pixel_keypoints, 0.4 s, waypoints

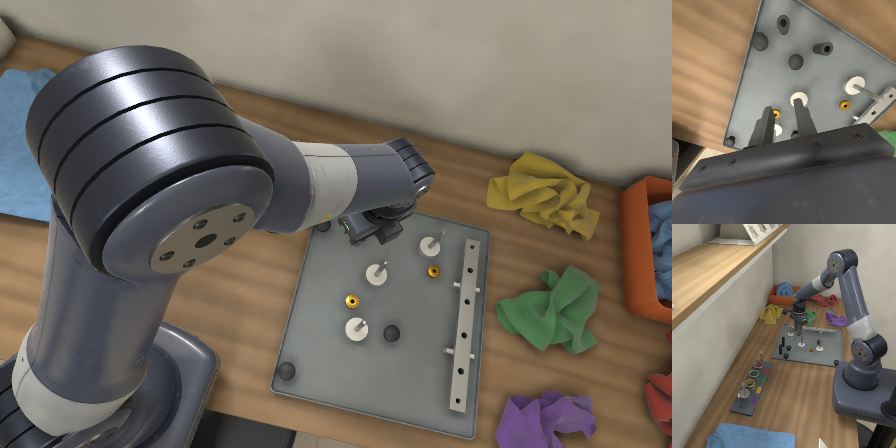R 53 19 708, -12 37 92, 87 -42 28, 30. Base. Camera 812, 11 -37 -92

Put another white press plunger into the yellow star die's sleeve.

R571514520541557517563540517 B500500500
